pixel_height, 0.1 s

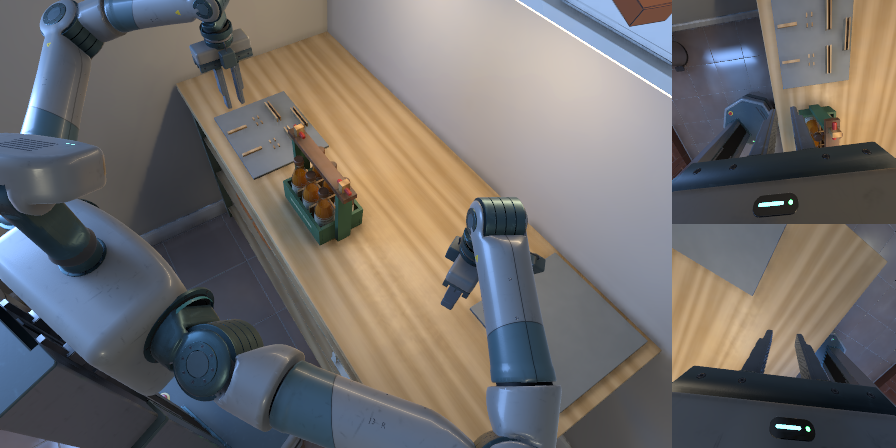R 241 775 354, 0 100 0, -58 0 -81, 42. L -258 716 864, 0 100 0, 85 -1 53, 24. Base. Camera 1034, 0 83 56, 100 0 0

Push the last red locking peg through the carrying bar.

R453292259 L232099318500500501500 B500500500
